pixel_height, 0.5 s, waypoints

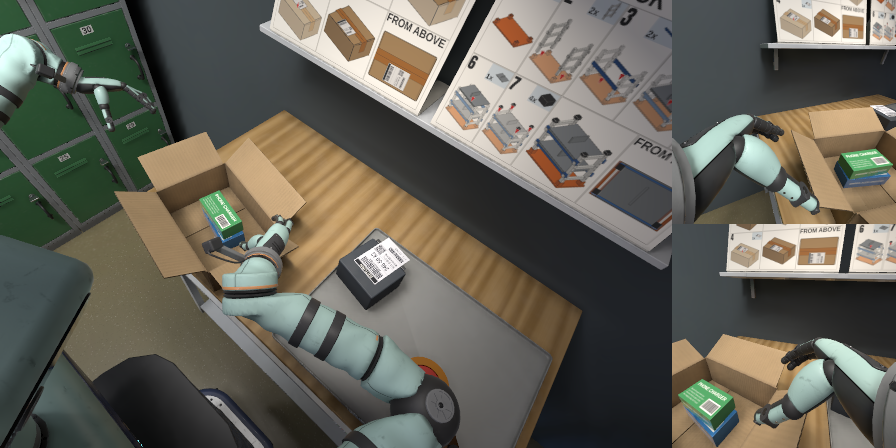R -83 583 376, -43 71 56, 72 -10 69, 67, tips 13 0 104, 18 80 106, 4 79 106. L -404 566 654, 54 71 -46, -65 0 -76, 81, tips 13 10 103, 18 -89 104, 3 -90 105. Base. Camera 793, 9 82 57, 99 -11 0

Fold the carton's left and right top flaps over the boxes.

R274260179497501509513t500490499i500509499m500510500 L143137170497505497500t500500500i500500500m500500500 B500500500
